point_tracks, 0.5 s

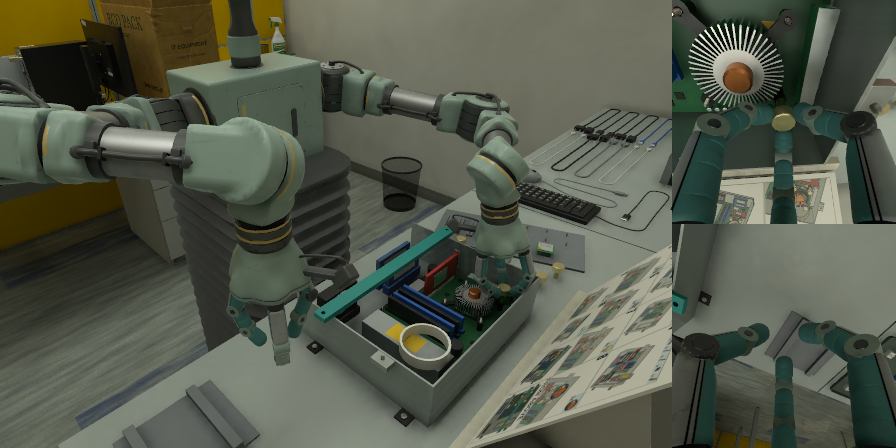R -73 144 549, 2 86 51, -71 38 -59, 32, tips 0 -24 146, 21 12 147, -21 12 147. L 311 115 811, 23 85 47, 19 -51 84, 20, tips 0 18 146, 14 -11 146, -15 -10 148. Base. Camera 587, -2 -86 -51
0: (267.1, 260.1, 0.487)
1: (293.0, 327.2, 0.564)
2: (260.2, 349.2, 0.534)
3: (0.000, -0.024, 0.146)
4: (0.021, 0.012, 0.147)
5: (-0.021, 0.012, 0.147)
10: (499.7, 230.4, 0.754)
11: (501.6, 278.6, 0.827)
12: (504.5, 292.1, 0.794)
13: (0.000, 0.018, 0.146)
14: (0.014, -0.011, 0.146)
15: (-0.015, -0.010, 0.148)
base: (0.000, 0.000, 0.000)

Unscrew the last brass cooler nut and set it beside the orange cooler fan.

0: (267.7, 260.0, 0.487)
1: (293.5, 327.1, 0.565)
2: (260.4, 349.2, 0.534)
4: (0.020, 0.012, 0.146)
10: (499.9, 230.9, 0.756)
11: (502.0, 277.9, 0.831)
12: (505.1, 293.3, 0.793)
13: (0.000, 0.021, 0.146)
14: (0.016, -0.012, 0.146)
15: (-0.019, -0.011, 0.147)
